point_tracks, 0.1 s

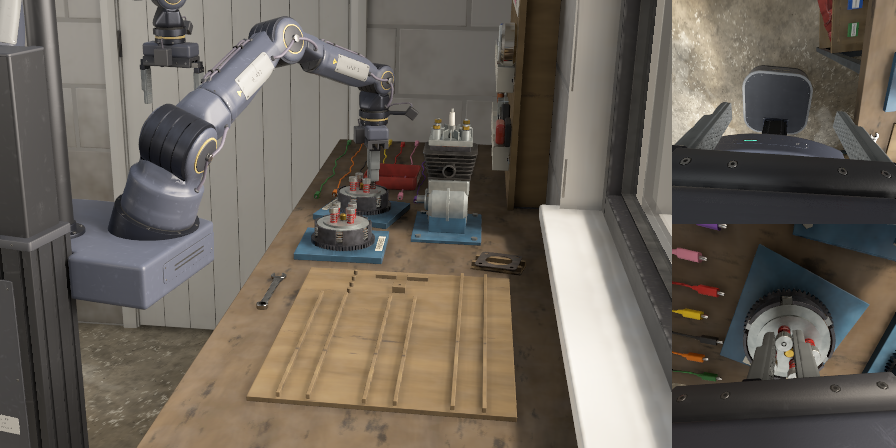R 86 -115 2183, 0 95 31, 15 31 -94, 18. L -348 -266 2014, 0 95 31, 94 11 -31, 110. Base. Camera 668, 0 -95 -31
0: (373.0, 122.6, 2.145)
1: (370.6, 171.3, 2.201)
2: (373.6, 175.5, 2.165)
10: (169.5, 42.0, 1.977)
11: (199.5, 100.7, 1.993)
12: (145.6, 96.7, 2.034)
base: (0.000, 0.000, 0.000)

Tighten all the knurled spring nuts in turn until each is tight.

0: (372.7, 122.6, 2.145)
1: (372.6, 172.4, 2.192)
2: (371.6, 174.6, 2.173)
10: (169.3, 42.0, 1.976)
11: (199.4, 100.6, 1.993)
12: (145.4, 96.7, 2.034)
